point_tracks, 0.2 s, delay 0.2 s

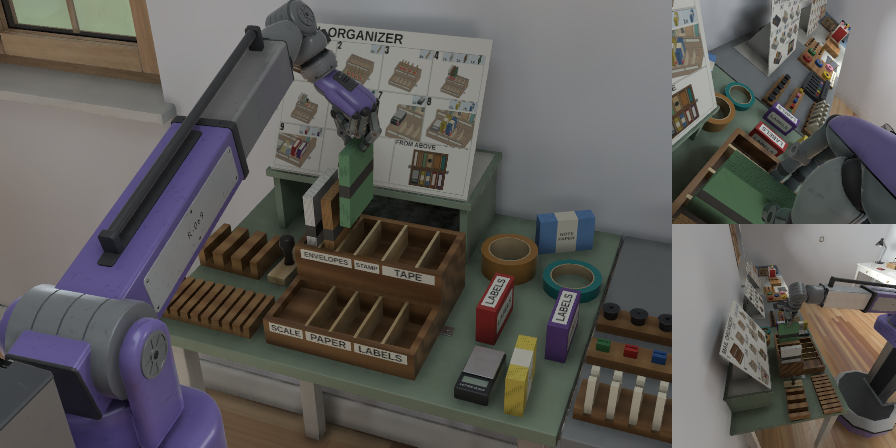R 37 -145 1552, 1 83 56, 91 22 -35, 15, tips 15 32 122, 24 62 123, 6 62 123, -8 28 65, -17 31 56. Base. Camera 1822, -7 -84 -54
0: (355.9, 76.3, 1.484)
1: (346.9, 137.8, 1.558)
2: (365.2, 141.6, 1.546)
3: (0.015, 0.032, 0.122)
4: (0.024, 0.062, 0.123)
5: (0.006, 0.062, 0.123)
6: (-0.008, 0.028, 0.065)
7: (-0.017, 0.031, 0.056)
base: (0.000, 0.000, 0.000)

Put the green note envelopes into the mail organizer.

0: (358.6, 100.3, 1.507)
1: (352.7, 160.4, 1.578)
2: (363.3, 162.8, 1.571)
3: (0.017, 0.051, 0.115)
4: (0.022, 0.051, 0.120)
5: (0.005, 0.052, 0.118)
6: (-0.008, 0.028, 0.064)
7: (-0.016, 0.031, 0.057)
